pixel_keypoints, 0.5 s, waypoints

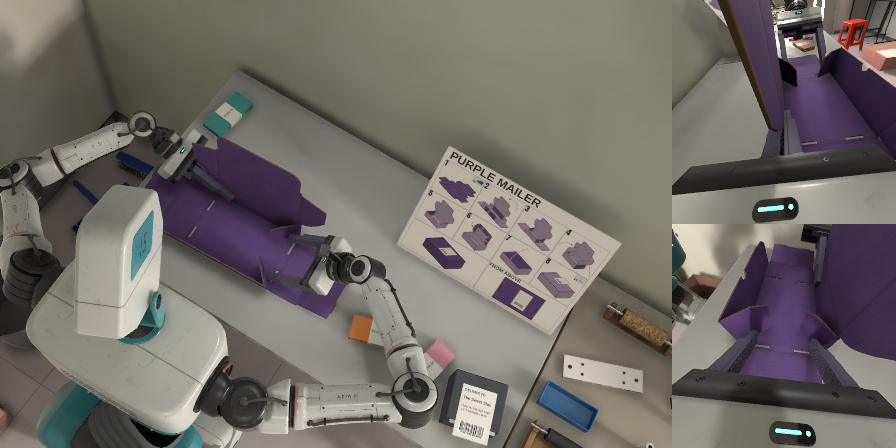R -122 78 1780, -73 -9 68, 47 -79 40, 97. L -254 -73 1826, 74 60 30, -47 78 -41, 2. Base. Camera 1686, 9 -41 -91

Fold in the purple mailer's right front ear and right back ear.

R490548455451586471478520471 L354407501392457502395450501 B499500500
